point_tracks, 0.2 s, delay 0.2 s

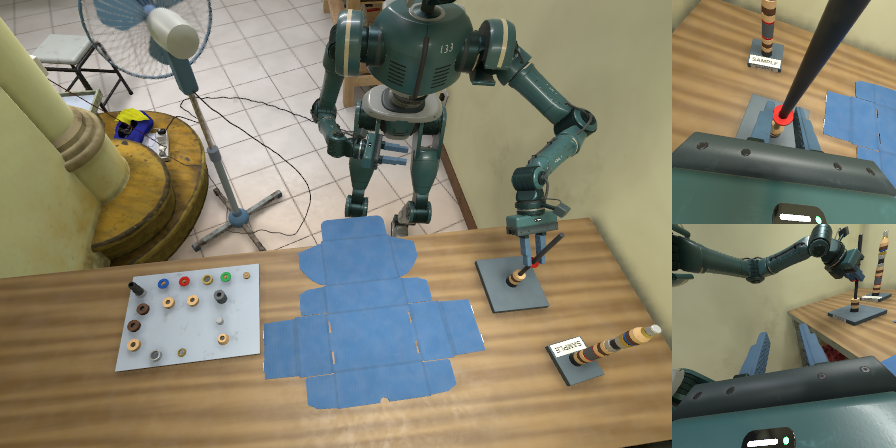R 208 -211 1097, 98 17 -10, -20 82 -54, 42. L 509 92 916, 14 98 13, -98 15 -12, 27. Base. Camera 967, 1 -54 -84
0: (364.0, 148.8, 1.110)
1: (403.5, 147.5, 1.114)
2: (401.5, 161.9, 1.081)
10: (529.9, 212.8, 0.900)
11: (524.6, 260.3, 0.913)
12: (541.3, 257.3, 0.919)
base: (0.000, 0.000, 0.000)

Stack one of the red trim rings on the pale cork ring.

0: (364.1, 148.8, 1.110)
1: (403.6, 147.6, 1.114)
2: (401.6, 162.0, 1.081)
10: (518.3, 226.6, 0.956)
11: (514.2, 271.1, 0.969)
12: (528.4, 268.5, 0.974)
